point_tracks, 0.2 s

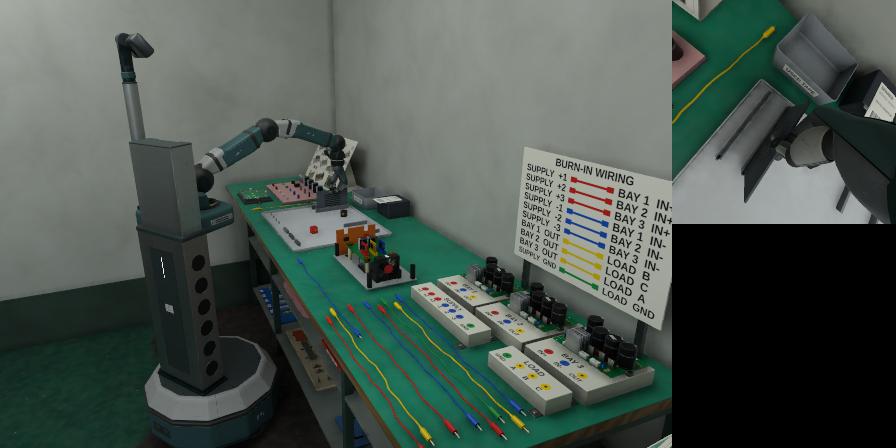R -25 -145 2337, -55 83 11, 78 47 41, 0, tips 37 62 111, 19 44 118, 5 35 74. Base. Camera 1527, -3 -94 -33
0: (344.0, 170.5, 2.325)
1: (328.0, 190.9, 2.333)
2: (331.4, 193.0, 2.341)
3: (0.037, 0.062, 0.111)
4: (0.019, 0.044, 0.118)
5: (0.005, 0.035, 0.074)
base: (0.000, 0.000, 0.000)

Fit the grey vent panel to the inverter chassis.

0: (343.9, 167.6, 2.320)
1: (327.9, 188.1, 2.328)
2: (331.3, 190.2, 2.337)
3: (0.029, 0.062, 0.112)
4: (0.020, 0.043, 0.118)
